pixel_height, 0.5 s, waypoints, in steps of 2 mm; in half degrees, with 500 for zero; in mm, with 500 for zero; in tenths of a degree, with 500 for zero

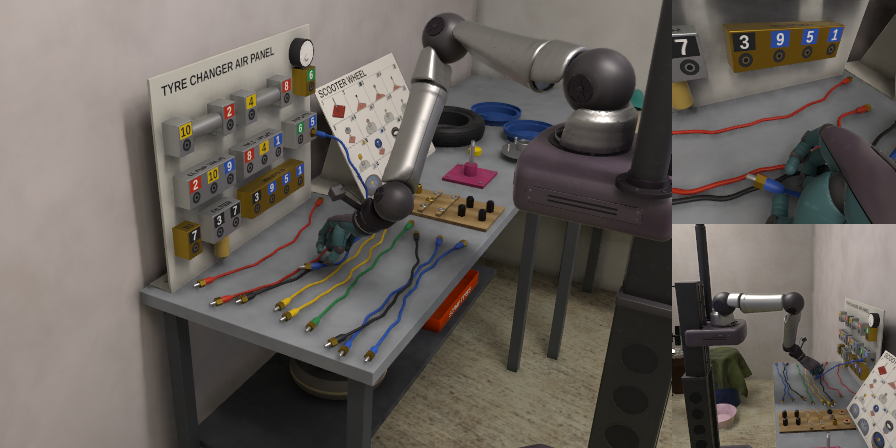R -28 784 1406, -49 86 -13, -25 0 97, 12, tips 17 28 107, 17 66 108, 6 44 74, -10 40 66, -22 39 60. Base. Camera 1616, 0 45 89, 100 -1 0

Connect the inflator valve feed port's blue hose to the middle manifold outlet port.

R311270401500501500499t501500500i500500500m500500500r500500500l500500500 B500500500
